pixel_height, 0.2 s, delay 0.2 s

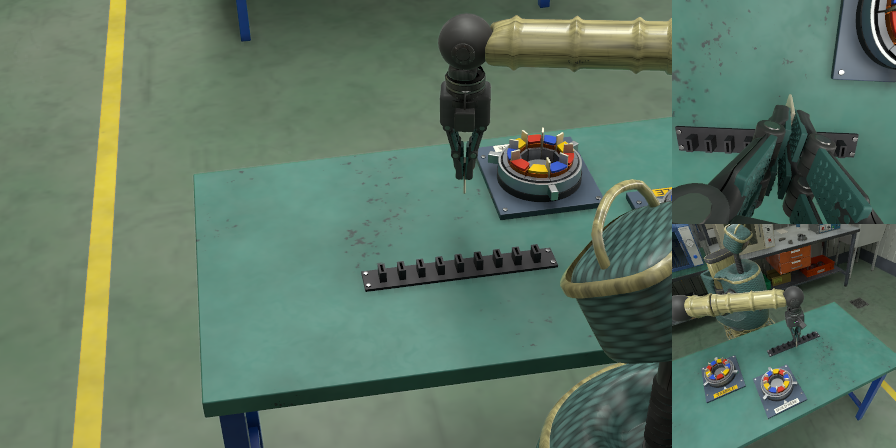R 155 1072 1534, 0 100 -1, 99 0 -12, 2. Base. Camera 1234, -4 61 79, 100 6 0

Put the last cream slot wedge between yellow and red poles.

R510139158500537499498 B500500500
